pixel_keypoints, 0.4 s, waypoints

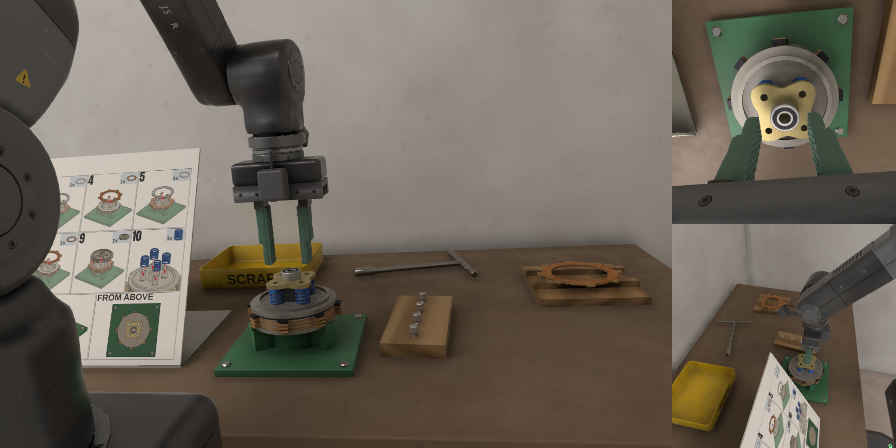R -60 39 701, 8 97 21, 99 -4 -17, 37. Base. Camera 1128, -8 -97 -21

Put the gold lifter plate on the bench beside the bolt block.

R444424505432563505475561504 B500500500
